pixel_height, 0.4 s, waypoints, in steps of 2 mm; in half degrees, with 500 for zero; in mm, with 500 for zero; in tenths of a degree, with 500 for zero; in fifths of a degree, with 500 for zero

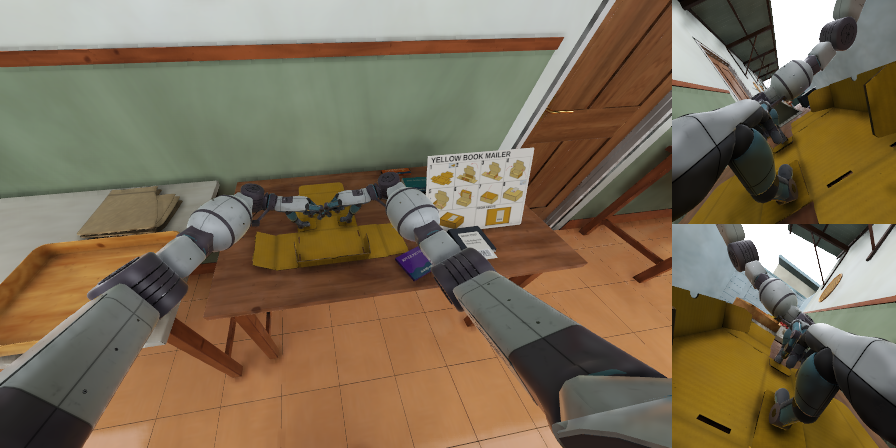R -8 646 635, -55 83 -8, -82 -56 -13, 25, tips 25 25 132, 25 88 134, 9 54 93. L -82 647 617, 57 82 4, -82 58 -4, 25, tips 24 -26 134, 25 -89 135, 9 -54 93. Base. Head -9 47. Camera 1461, 0 73 68, 100 0 0

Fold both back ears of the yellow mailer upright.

R334218405499500502507t500498501i500502501m500500499 L315220405499497500501t501499500i499497500m500500500 B500500500
